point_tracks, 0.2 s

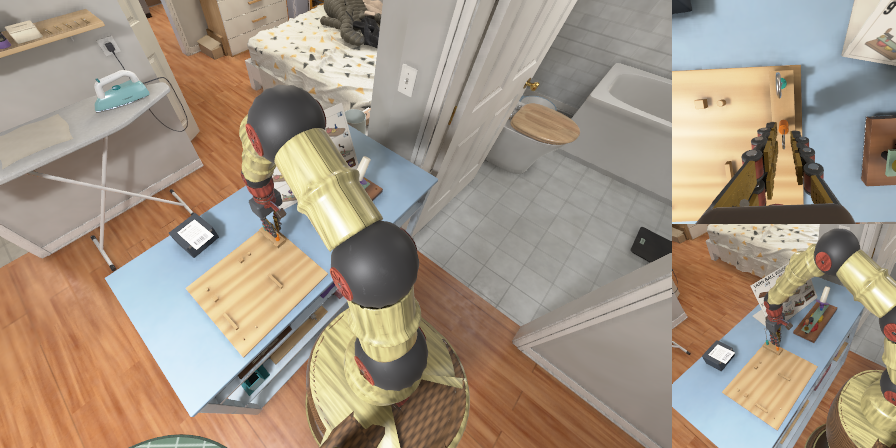R -220 16 1026, 0 56 83, 68 -61 41, 17. Base. Camera 967, 0 -56 -83
0: (267.0, 206.9, 0.927)
1: (269.6, 230.6, 1.018)
2: (277.5, 224.2, 1.034)
base: (0.000, 0.000, 0.000)

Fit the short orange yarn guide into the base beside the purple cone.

0: (267.1, 207.0, 0.927)
1: (271.4, 229.1, 1.022)
2: (275.8, 225.7, 1.030)
